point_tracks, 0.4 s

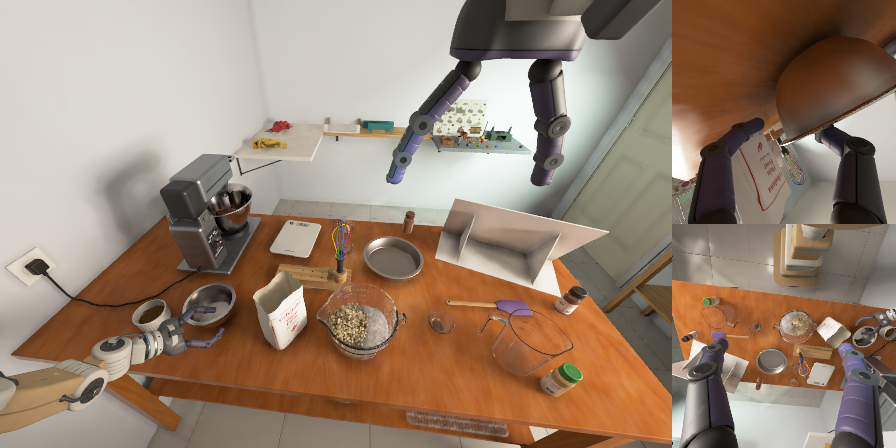R 135 -53 251, 0 79 61, -100 -2 2, 126, tips 0 -74 146, 0 74 147. L -356 286 730, 54 -1 84, -50 -81 31, 47, tips 0 33 146, 0 -31 146. Base. Head 1 38. Camera 726, 0 -79 -62
0: (523.8, 16.4, 0.177)
1: (541.5, 171.7, 0.249)
2: (395.6, 169.8, 0.252)
3: (0.000, -0.074, 0.146)
4: (0.000, 0.074, 0.147)
10: (169.4, 336.3, 0.629)
11: (210.4, 309.6, 0.740)
12: (218.3, 330.9, 0.720)
13: (0.000, 0.033, 0.146)
14: (0.000, -0.031, 0.146)
base: (0.000, 0.000, 0.000)
head: (0.025, 0.661)

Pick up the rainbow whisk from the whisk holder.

0: (524.3, 16.2, 0.177)
1: (541.7, 171.7, 0.249)
2: (395.8, 169.7, 0.252)
10: (167.2, 335.3, 0.622)
11: (208.7, 308.0, 0.734)
12: (217.0, 330.5, 0.712)
13: (0.000, 0.034, 0.146)
14: (0.000, -0.033, 0.146)
